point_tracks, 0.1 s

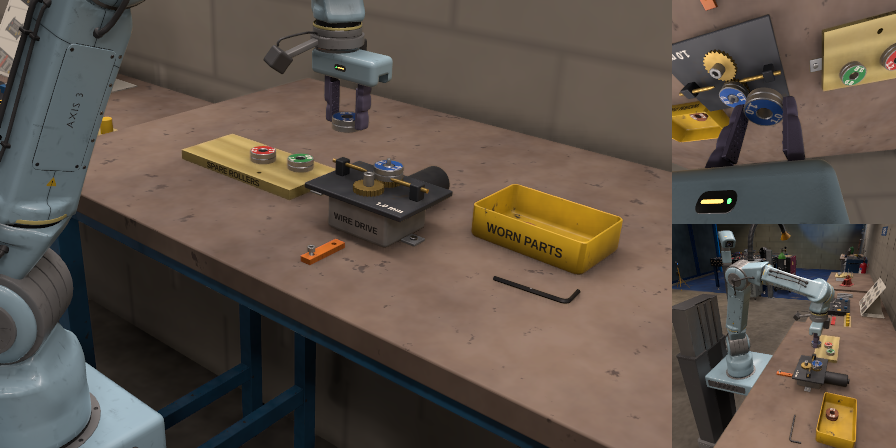R 0 -149 1104, -2 90 44, -75 -30 59, 39. Camera 478, 2 -90 -43
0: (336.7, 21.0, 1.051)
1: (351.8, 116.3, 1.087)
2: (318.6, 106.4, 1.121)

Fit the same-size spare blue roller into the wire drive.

0: (352.3, 29.3, 1.016)
1: (356.0, 124.0, 1.063)
2: (344.1, 120.5, 1.075)
